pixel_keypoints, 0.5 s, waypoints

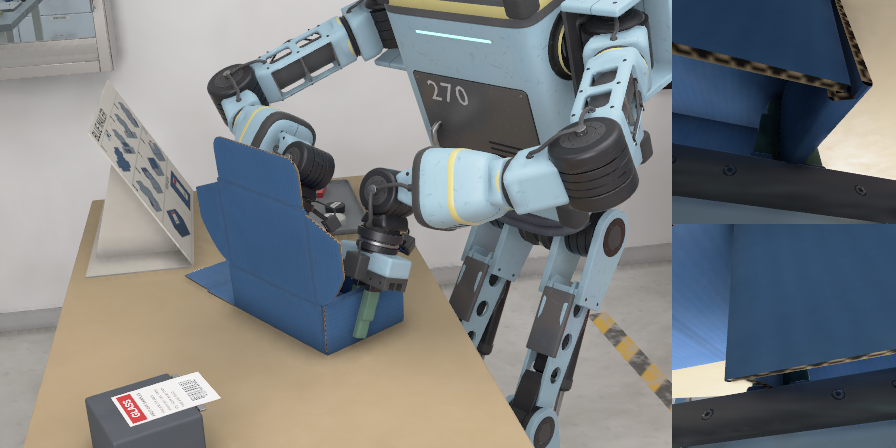R -120 99 1596, -34 94 1, 65 25 -72, 2. L 31 155 1431, -24 96 11, 65 25 -72, 9. Base. Camera 1487, -5 -93 -36

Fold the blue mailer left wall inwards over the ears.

R452492503425590501431595503 L540549502525668504516661499 B500500500
